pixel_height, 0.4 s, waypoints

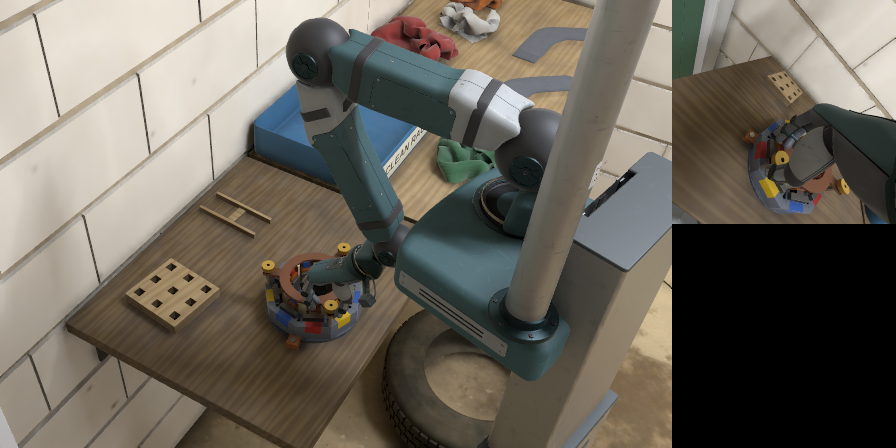R 35 1110 953, 0 100 0, -90 0 44, 36, tips 15 21 124, 24 72 125, 7 72 125. Base. Camera 1214, 3 68 73, 100 -5 0

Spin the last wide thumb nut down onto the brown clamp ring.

R310298104500502500499t500501500i500500500m500500500 B500500500
